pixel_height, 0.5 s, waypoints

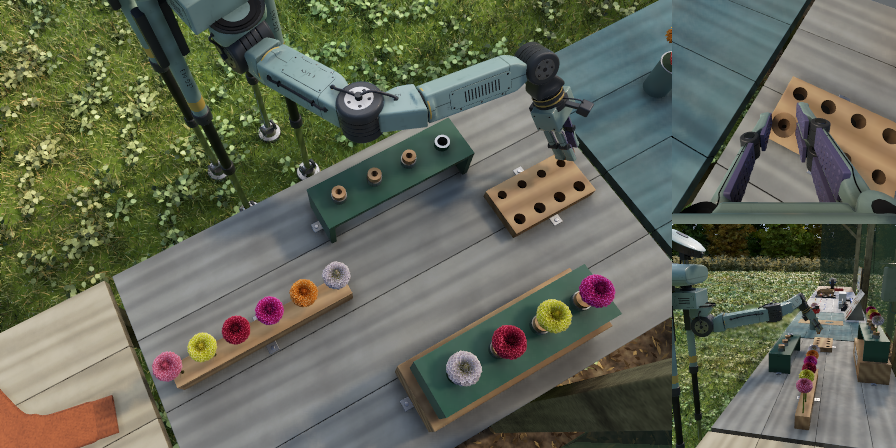R 473 1107 611, 49 81 -33, -57 0 -82, 29. Base. Camera 1212, -5 93 36, 100 5 0

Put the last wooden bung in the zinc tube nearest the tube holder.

R540128179500500500491
